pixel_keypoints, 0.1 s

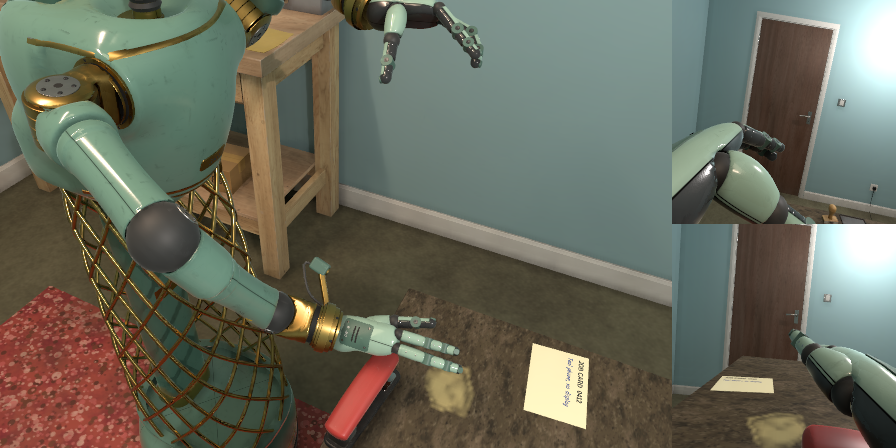R 110 165 770, 73 28 62, 62 12 -78, 24, tips 47 87 63, 22 118 84, 3 128 86. L 103 -176 617, 13 92 -37, -97 20 15, 81, tips 13 10 103, 18 -89 104, 3 -89 105. Camera 680, 0 -77 -64

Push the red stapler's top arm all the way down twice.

R517657501567671501590685501t500500501i500502497m500499501 L572143500
